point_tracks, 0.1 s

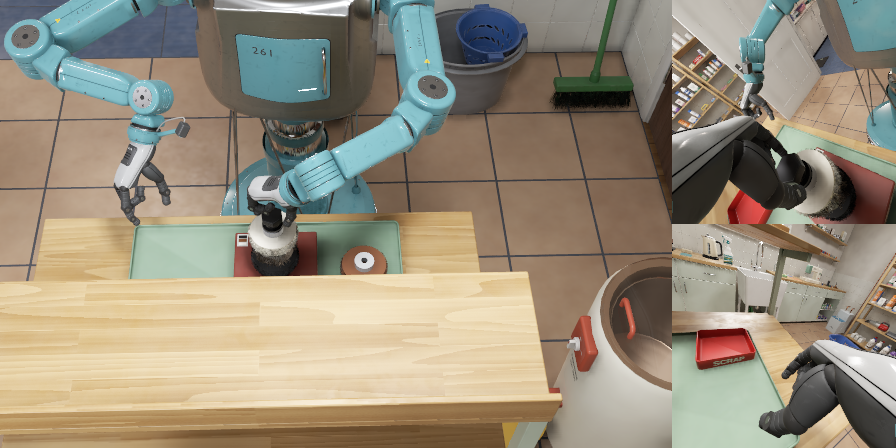R -366 -29 1761, 28 78 57, -74 55 -39, 37, tips 15 11 124, 15 83 125, 6 44 74. L -121 -16 1686, -2 57 82, 92 33 -21, 30, tips 15 -16 124, 15 -77 125, 6 -44 74. Base. Camera 1572, 1 -57 -82
0: (124.2, 158.8, 1.693)
1: (161.0, 200.7, 1.772)
2: (137.3, 216.4, 1.750)
3: (0.015, 0.011, 0.124)
4: (0.015, 0.083, 0.125)
5: (0.006, 0.044, 0.074)
10: (268.1, 175.7, 1.587)
11: (283.0, 218.7, 1.681)
12: (259.1, 210.2, 1.691)
13: (0.015, -0.016, 0.124)
14: (0.015, -0.077, 0.125)
15: (0.006, -0.044, 0.074)
base: (0.000, 0.000, 0.000)

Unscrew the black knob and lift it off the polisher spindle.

0: (124.2, 158.7, 1.693)
1: (161.1, 200.5, 1.773)
2: (137.2, 216.4, 1.750)
3: (0.014, 0.011, 0.124)
4: (0.015, 0.082, 0.126)
5: (0.006, 0.044, 0.075)
10: (267.4, 174.6, 1.588)
11: (279.6, 219.7, 1.678)
12: (261.9, 208.2, 1.693)
13: (0.015, -0.020, 0.124)
14: (0.015, -0.073, 0.125)
